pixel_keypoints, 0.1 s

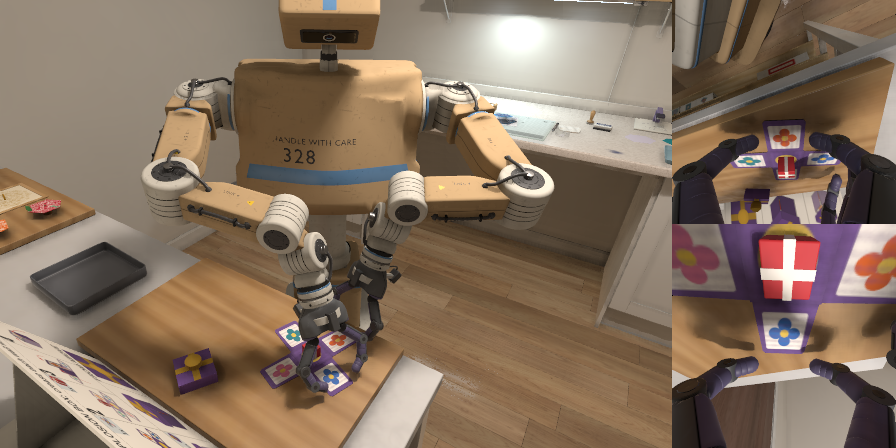R 9 275 752, 27 95 13, 80 -30 52, 54, tips 0 -35 134, 0 35 135. L 22 211 861, -34 91 25, 60 41 -68, 53, tips 0 35 134, 0 -35 135. Base. Camera 1530, 1 -86 -51

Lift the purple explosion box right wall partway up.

R484643505486752503521720507t500500500i500501500 L531582504522677502498642507t500500500i500499500 B500500500
